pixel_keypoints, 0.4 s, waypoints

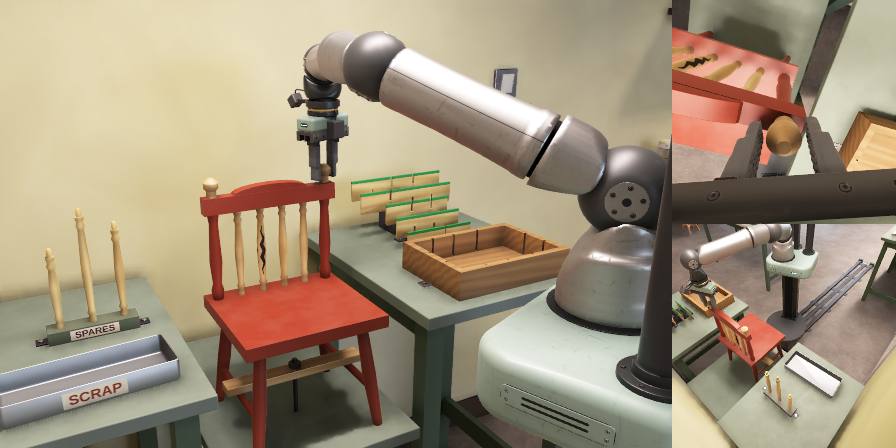R -26 -108 1331, 1 95 31, 65 -24 72, 39. Base. Camera 585, -1 -95 -30

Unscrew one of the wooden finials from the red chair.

R486337500484424510490421490 B500500500
